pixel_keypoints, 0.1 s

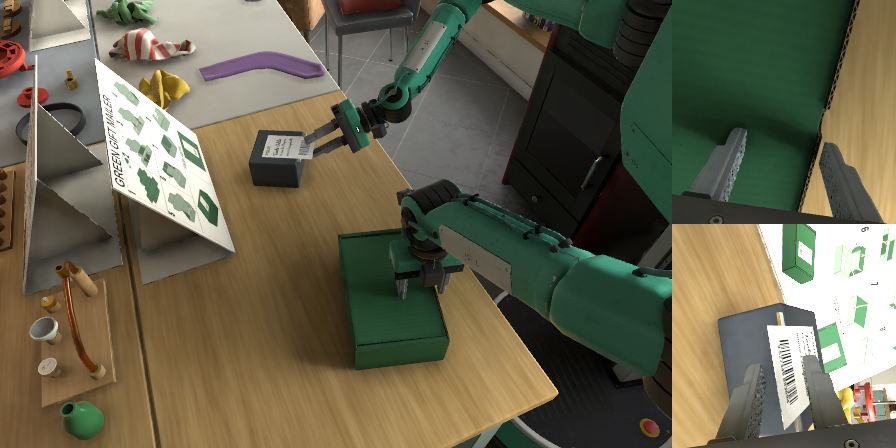R -52 -179 1086, -89 44 9, -38 -62 -69, 30. L 149 112 825, 6 63 77, 99 -13 3, 58. Base. Camera 798, -3 -64 -77

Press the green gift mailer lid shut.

R523346501 L590534501607590501560600501 B500500500
